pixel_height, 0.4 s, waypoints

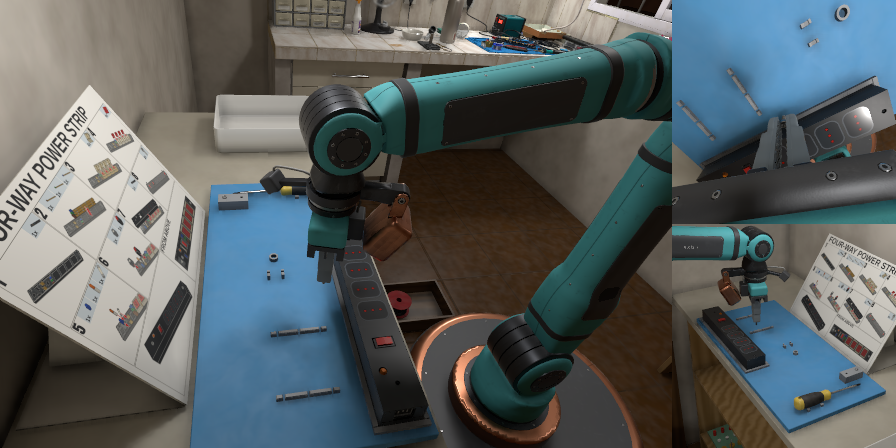R 20 416 428, -1 100 1, 9 -1 100, 8. Camera 514, 5 61 79, 100 -9 0

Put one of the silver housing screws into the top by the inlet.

R376329097499466499492
